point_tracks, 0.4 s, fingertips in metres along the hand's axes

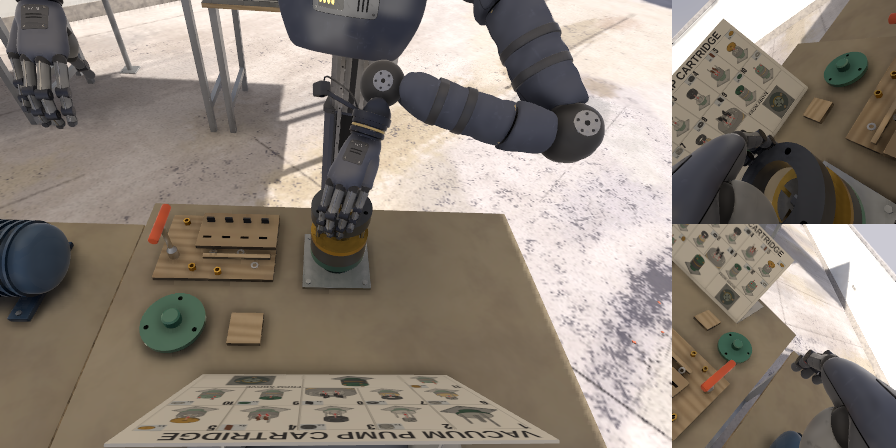R -418 -205 601, -6 66 75, 20 74 -64, 96, tips 15 -27 114, 21 120 115, 4 121 116, -13 121 112, -28 117 92. L 8 -34 680, -6 67 74, 41 -66 63, 96, tips 15 5 124, 21 -115 119, 4 -115 120, -13 -112 119, -28 -109 99. Base. Camera 1490, 6 -66 -75
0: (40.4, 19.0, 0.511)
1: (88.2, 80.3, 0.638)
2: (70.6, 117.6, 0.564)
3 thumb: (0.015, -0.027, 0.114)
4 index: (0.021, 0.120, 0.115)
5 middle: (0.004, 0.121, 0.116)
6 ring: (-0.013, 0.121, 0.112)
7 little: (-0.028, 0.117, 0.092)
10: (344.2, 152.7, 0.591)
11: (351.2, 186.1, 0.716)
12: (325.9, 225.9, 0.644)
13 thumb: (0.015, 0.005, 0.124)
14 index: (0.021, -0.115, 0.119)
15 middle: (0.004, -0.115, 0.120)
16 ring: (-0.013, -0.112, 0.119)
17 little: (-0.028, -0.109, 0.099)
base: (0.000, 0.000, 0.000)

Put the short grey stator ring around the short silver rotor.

0: (40.8, 18.4, 0.511)
1: (88.5, 79.8, 0.638)
2: (70.9, 117.1, 0.564)
5 middle: (0.004, 0.121, 0.115)
7 little: (-0.028, 0.118, 0.091)
10: (343.8, 155.5, 0.597)
11: (350.3, 189.4, 0.721)
12: (326.6, 226.7, 0.652)
13 thumb: (0.013, -0.033, 0.125)
14 index: (0.019, -0.101, 0.123)
15 middle: (0.005, -0.101, 0.122)
16 ring: (-0.012, -0.103, 0.122)
